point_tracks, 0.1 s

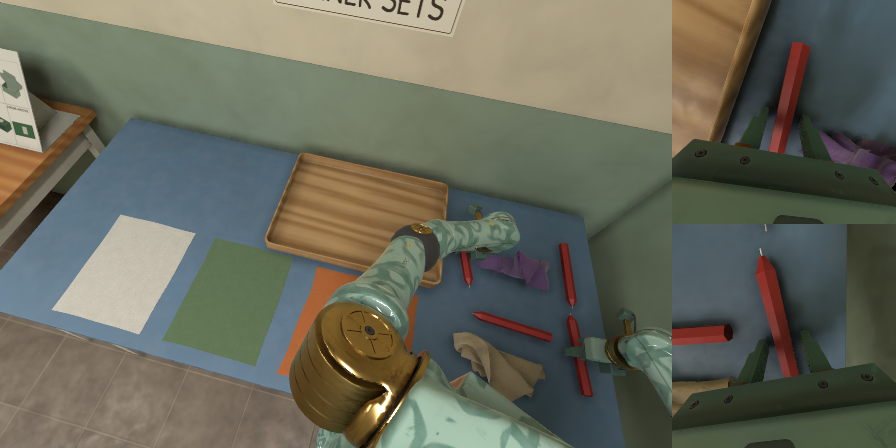R 613 327 846, -2 39 92, 99 17 -5, 46. L 376 78 987, -2 29 96, 100 6 0, 43. Base. Camera 874, 5 -53 -85
0: (617.7, 351.4, 0.735)
1: (566.4, 350.9, 0.847)
2: (593.0, 355.7, 0.844)
10: (481.5, 239.7, 0.872)
11: (474.4, 250.2, 0.987)
12: (452.9, 249.0, 0.987)
base: (0.000, 0.000, 0.000)

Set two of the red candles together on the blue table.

0: (617.8, 351.4, 0.735)
1: (566.5, 350.9, 0.847)
2: (593.1, 355.7, 0.844)
10: (481.1, 240.1, 0.874)
11: (474.1, 250.5, 0.989)
12: (452.7, 249.3, 0.989)
